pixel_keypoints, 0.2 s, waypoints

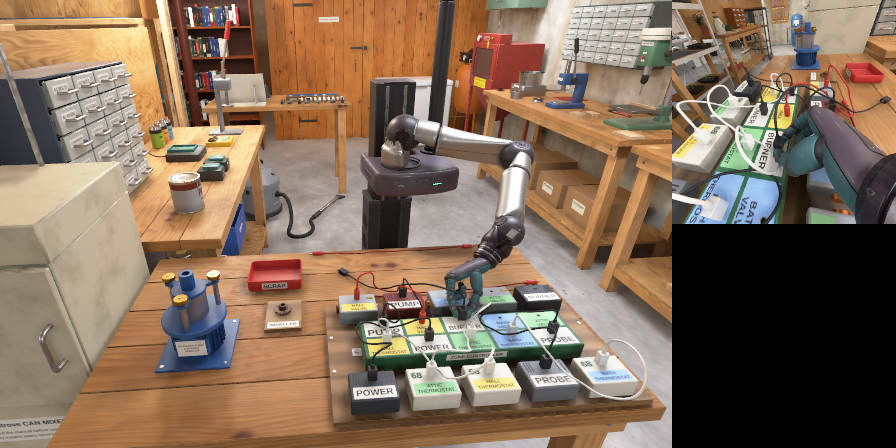R 292 203 916, -9 96 -25, -100 -9 2, 2, tips 18 36 123, 16 62 126, 7 45 62, -10 43 56, -22 41 51. Base. Camera 670, -1 -89 -45

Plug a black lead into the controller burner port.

R619559505626636508621636505t502532484i508462480m500500500r500500500l501500501 B500500500
